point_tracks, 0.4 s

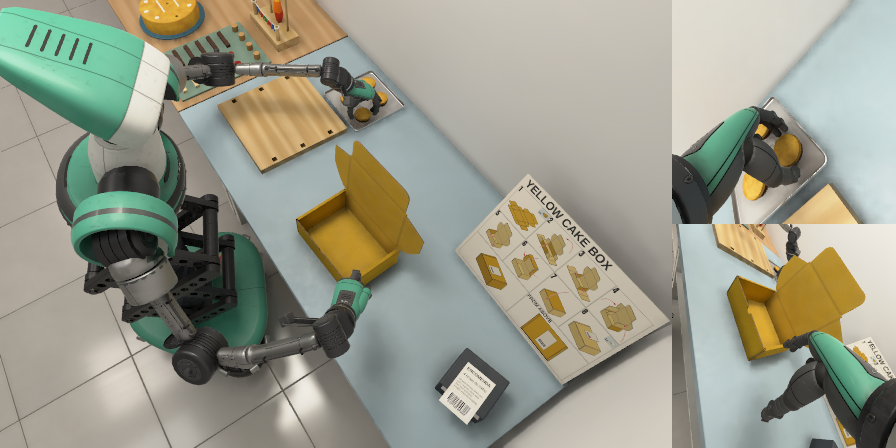R 31 184 1104, 17 38 91, 20 -92 34, 96, tips 15 -12 123, 23 104 125, 6 106 125, -10 40 66, -21 39 60. L 86 -357 1544, 0 49 87, -94 29 -16, 59, tips 15 -11 124, 23 -86 126, 6 -84 125, -10 -40 66, -21 -39 60. Base. Camera 1965, -1 -48 -88
0: (340.0, 289.5, 0.995)
1: (343.5, 327.5, 1.084)
2: (353.1, 278.5, 1.124)
3: (0.015, -0.012, 0.123)
4: (0.023, 0.104, 0.125)
5: (0.006, 0.106, 0.125)
6: (-0.010, 0.040, 0.066)
7: (-0.021, 0.039, 0.060)
10: (363.7, 84.8, 1.439)
11: (350.1, 115.3, 1.537)
12: (373.1, 109.2, 1.550)
13: (0.015, -0.011, 0.124)
14: (0.023, -0.086, 0.126)
15: (0.006, -0.084, 0.125)
16: (-0.010, -0.040, 0.066)
17: (-0.021, -0.039, 0.060)
base: (0.000, 0.000, 0.000)

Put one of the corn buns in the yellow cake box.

0: (339.9, 289.4, 0.995)
1: (343.4, 327.5, 1.084)
2: (353.0, 278.5, 1.124)
4: (0.023, 0.106, 0.125)
6: (-0.010, 0.040, 0.067)
10: (363.4, 86.7, 1.446)
11: (351.1, 116.7, 1.545)
12: (371.7, 111.1, 1.557)
13: (0.015, -0.012, 0.124)
14: (0.023, -0.080, 0.126)
15: (0.006, -0.080, 0.125)
